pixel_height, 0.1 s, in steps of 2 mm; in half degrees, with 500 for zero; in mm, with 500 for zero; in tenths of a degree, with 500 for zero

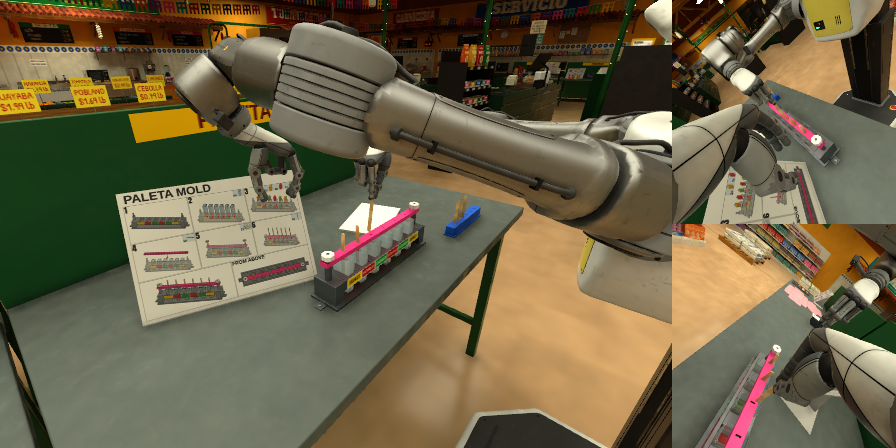R 87 298 774, -6 100 -6, -68 -9 -72, 0, tips 17 41 134, 18 54 135, 7 49 68, -11 47 60. L -123 242 642, 0 100 0, -85 0 -52, 41, tips 14 -22 134, 25 -79 136, 7 -80 135, -11 -43 71. Base. Camera 1328, -1 44 90, 100 1 0

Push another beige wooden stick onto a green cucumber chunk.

R372194514499508499500t504514495i501493498m500500500r500500500 L277192543500500500499t500500500i500499500m500500500r500500500 B500500500
